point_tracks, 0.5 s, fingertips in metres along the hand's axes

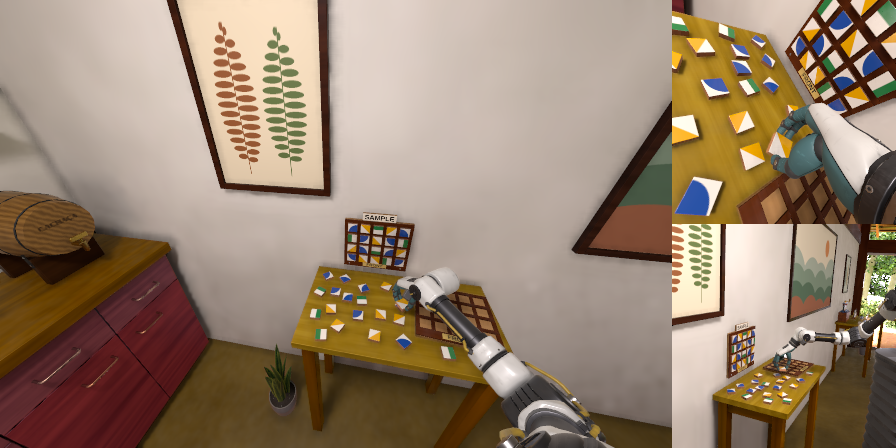R 243 286 814, 0 86 52, -41 -47 78, 33, tips 15 23 124, 24 71 125, 6 71 125, -10 42 56, -22 42 51. Base. Camera 730, 0 -86 -52
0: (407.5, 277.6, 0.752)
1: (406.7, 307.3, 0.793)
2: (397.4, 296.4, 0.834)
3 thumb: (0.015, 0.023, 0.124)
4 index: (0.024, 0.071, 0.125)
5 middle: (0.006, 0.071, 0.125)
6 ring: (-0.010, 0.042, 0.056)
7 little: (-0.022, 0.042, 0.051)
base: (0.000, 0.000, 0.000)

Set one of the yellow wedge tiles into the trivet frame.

0: (432.0, 266.9, 0.797)
1: (426.9, 294.3, 0.844)
2: (423.2, 286.6, 0.876)
3 thumb: (0.016, 0.037, 0.121)
4 index: (0.023, 0.064, 0.124)
5 middle: (0.006, 0.064, 0.123)
6 ring: (-0.011, 0.042, 0.056)
7 little: (-0.021, 0.042, 0.051)
